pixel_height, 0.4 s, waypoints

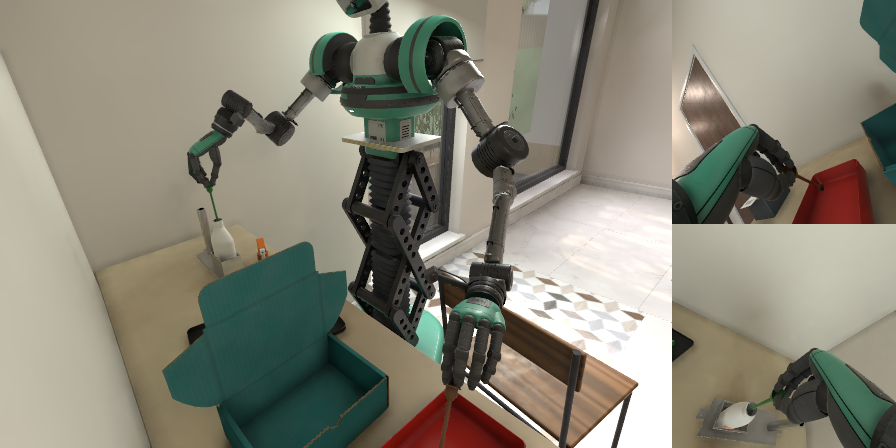R -372 281 944, -6 100 -1, -91 -6 -40, 2, tips 15 37 124, 22 54 125, 4 55 125, -13 50 122, -28 51 109. L 139 431 383, -38 64 -67, 32 77 55, 3, tips 16 -36 124, 22 -53 126, 5 -55 125, -12 -49 122, -27 -50 109. Base. Camera 571, -3 42 91, 100 7 0

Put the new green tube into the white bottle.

R214207212500500500498t503514495i499492497m501495497r500500500l500500500 L453389102496499502497t502487496i499508497m500505497l500500500 B500500500
